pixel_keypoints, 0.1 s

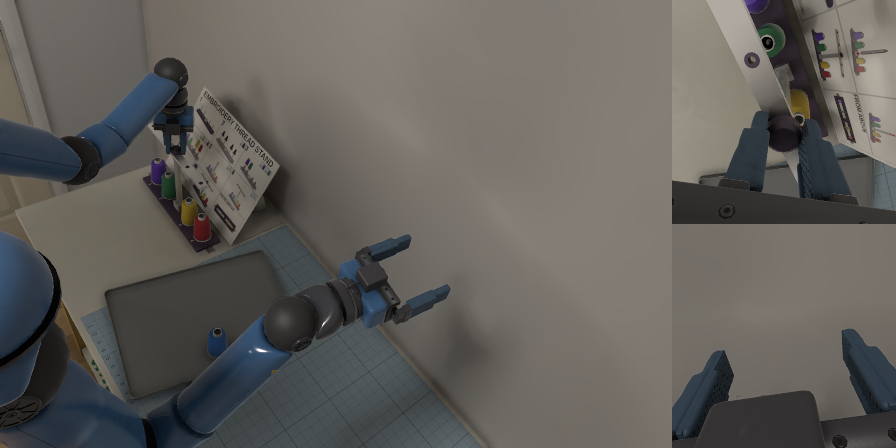R 132 68 824, 87 -32 37, 48 70 -53, 94. L -422 -201 1403, -17 67 73, 98 3 19, 27. Base. Camera 1198, 17 -66 -73

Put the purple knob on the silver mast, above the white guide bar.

R517606501 L339331502353390498329382505 B500500500
